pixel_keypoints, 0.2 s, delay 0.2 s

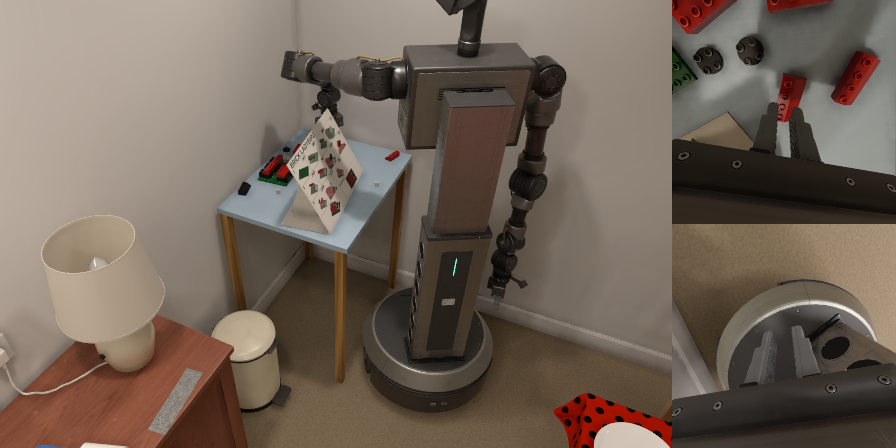R 630 315 2124, 1 87 50, -38 47 -80, 20. L -28 -346 2284, 0 77 63, 87 -32 39, 15. Base. Camera 2042, 0 -77 -63

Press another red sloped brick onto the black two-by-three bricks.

R663581500 L492345506496381506489384506 B500500500
